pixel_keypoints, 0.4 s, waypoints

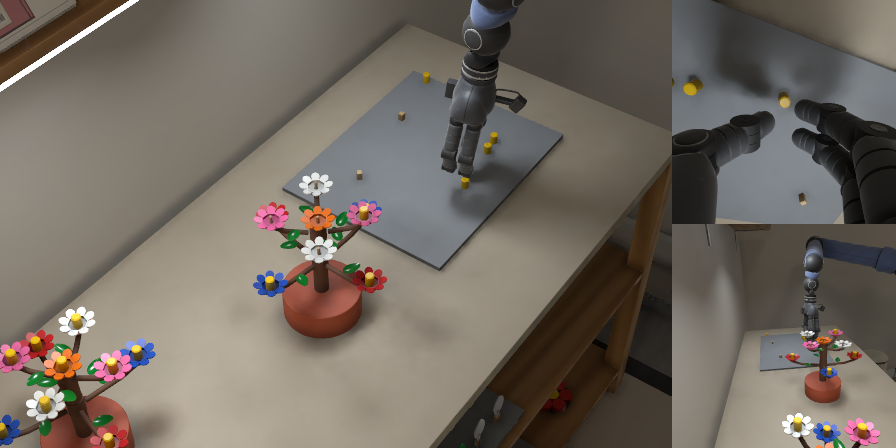R 224 -115 1965, -6 73 68, -37 62 -69, 17, tips 0 -20 177, 15 19 178, -15 19 178. Base. Camera 1390, -3 -70 -71

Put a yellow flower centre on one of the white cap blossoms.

R628322501627392502620414500t500500500i500501500m500500500 B500500500
